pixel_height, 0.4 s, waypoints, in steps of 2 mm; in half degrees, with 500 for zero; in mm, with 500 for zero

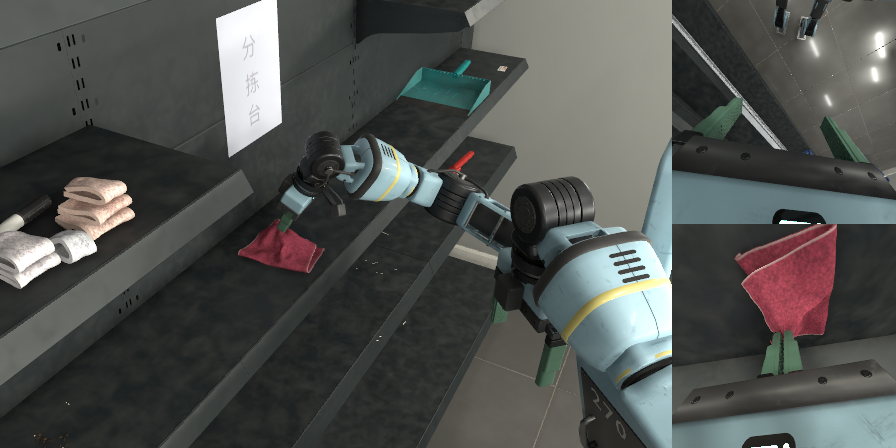R -104 770 1159, -42 89 18, -40 0 -92, 3. L 248 603 628, 0 100 0, 27 0 -96, 110. Camera 1949, 0 55 83, 100 -1 0

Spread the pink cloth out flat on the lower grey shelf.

R266230605500500500503 L520343673500500500500
